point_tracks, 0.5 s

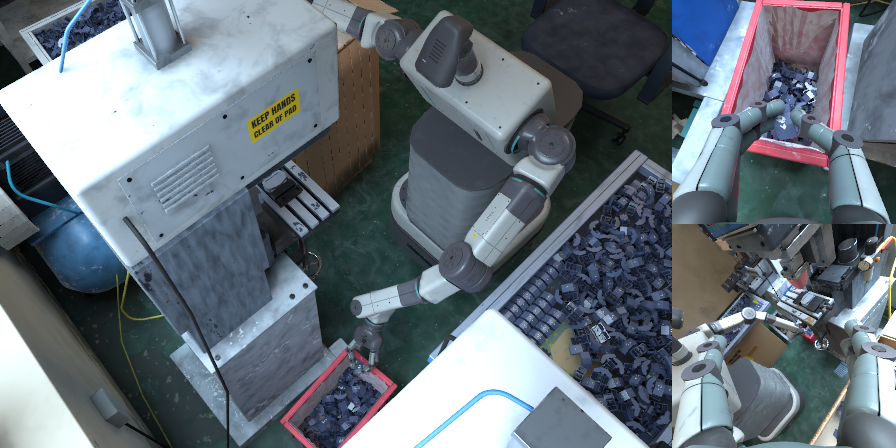R -171 -474 1428, 27 96 -2, -89 26 39, 126, tips 0 -75 146, 12 74 147, -12 74 147. L 69 442 1861, -27 89 37, -83 -41 39, 9, tips 0 15 145, 12 -7 144, -12 -16 147. Camera 2100, -3 -50 -87
0: (249.3, -25.3, 1.430)
1: (289.3, 11.0, 1.400)
2: (237.5, 34.6, 1.456)
3: (0.000, -0.075, 0.146)
4: (0.012, 0.074, 0.147)
5: (-0.012, 0.074, 0.147)
10: (368.6, 334.1, 1.816)
11: (353.5, 363.7, 1.866)
12: (361.5, 368.4, 1.855)
13: (0.000, 0.015, 0.145)
14: (0.012, -0.007, 0.144)
15: (-0.012, -0.016, 0.147)

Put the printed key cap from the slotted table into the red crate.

0: (249.3, -25.2, 1.430)
1: (289.3, 11.0, 1.400)
2: (237.5, 34.7, 1.456)
10: (366.4, 347.2, 1.861)
11: (352.7, 376.5, 1.909)
12: (358.0, 379.7, 1.901)
13: (0.000, 0.011, 0.144)
14: (0.012, -0.008, 0.144)
15: (-0.012, -0.010, 0.145)
